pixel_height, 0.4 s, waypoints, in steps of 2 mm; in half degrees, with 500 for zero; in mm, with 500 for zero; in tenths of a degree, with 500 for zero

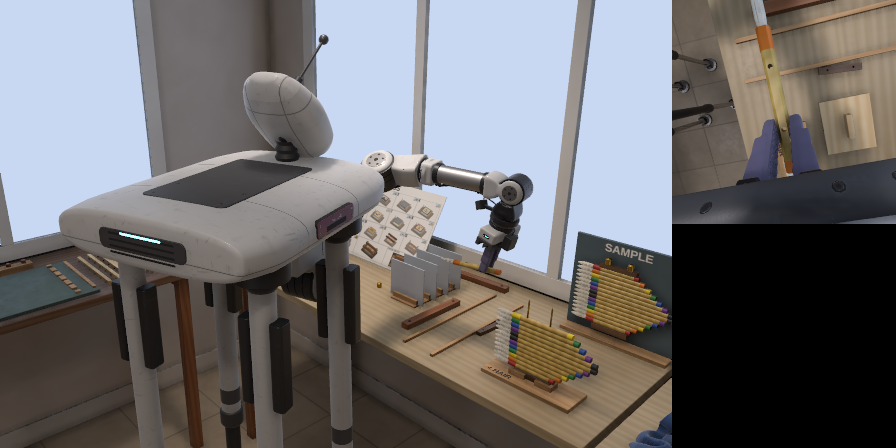R 376 627 1451, -19 96 21, 74 0 67, 13. Base. Camera 1665, 0 33 94, 100 1 0

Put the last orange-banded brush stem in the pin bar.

R540279524507500506487 B500500500
